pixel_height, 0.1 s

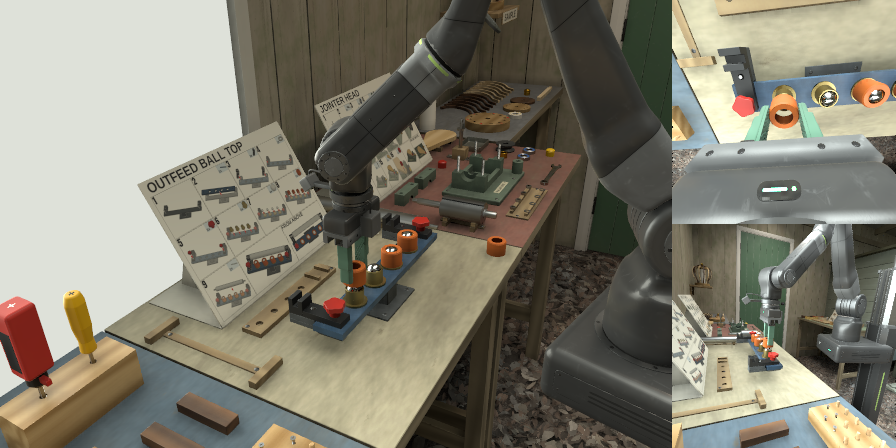R 9 504 845, 0 100 0, 52 0 85, 40. Base. Camera 633, -2 44 90, 100 4 0

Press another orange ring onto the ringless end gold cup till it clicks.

R353272120500500500490 B500500500
